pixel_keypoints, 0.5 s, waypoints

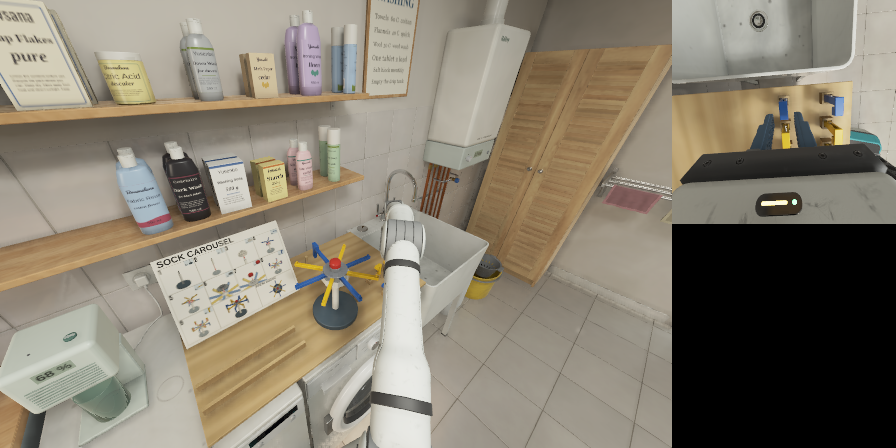R 257 116 1057, 16 76 63, 62 41 -67, 28. Base. Camera 1658, 0 -85 -52

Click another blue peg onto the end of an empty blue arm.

R556516516552542514561550515 B500500500
